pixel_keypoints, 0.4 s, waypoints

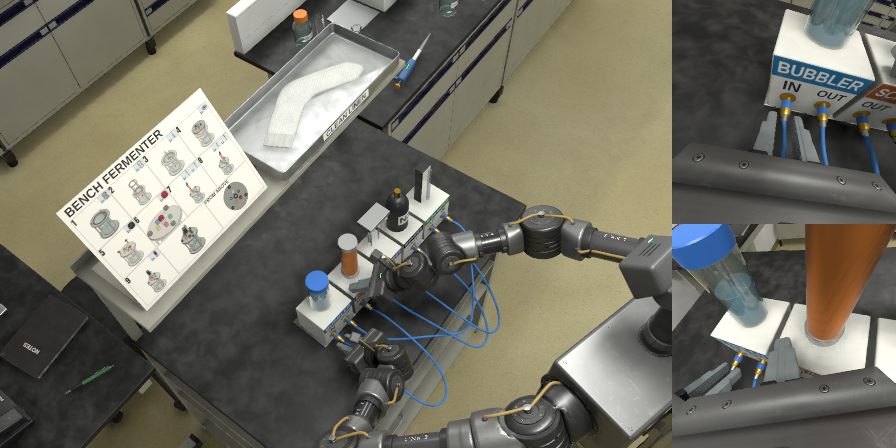R 49 168 1730, -74 24 63, 20 -82 54, 0. L 25 310 1726, -56 -8 83, 66 -65 38, 21. Base. Camera 1659, -7 -56 -83

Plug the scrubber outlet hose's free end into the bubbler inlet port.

R552584511517604511519592514 L535691502510671500504678505 B500500500
